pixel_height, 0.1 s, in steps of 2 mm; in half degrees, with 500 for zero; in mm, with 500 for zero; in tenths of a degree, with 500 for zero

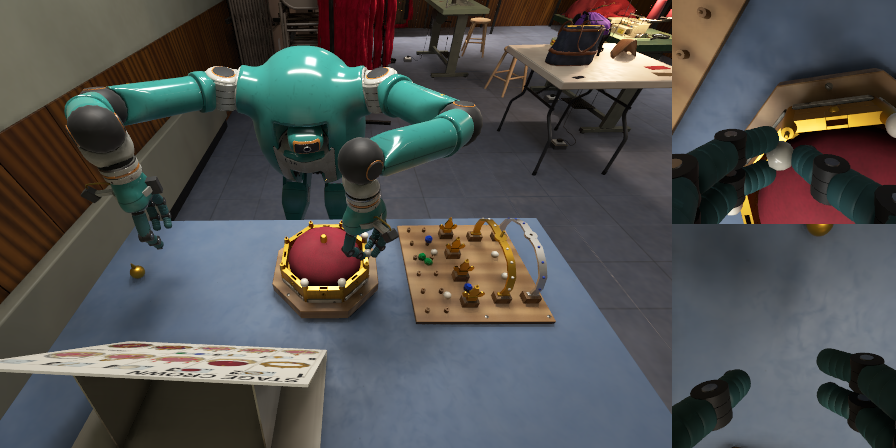R -382 451 447, -1 100 1, -27 -1 96, 40, tips 0 -29 146, 12 28 147, -12 28 147. L 57 490 422, 10 99 7, -84 12 -53, 7, tips 0 13 145, 12 -11 146, -12 -12 146. Base. Camera 1421, -1 70 72, 100 2 0

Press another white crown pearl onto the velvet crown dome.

R159232485500500500501t500500500i500500500m500500500 L366251464500500500493t500491496i500507497m500507497 B500500500
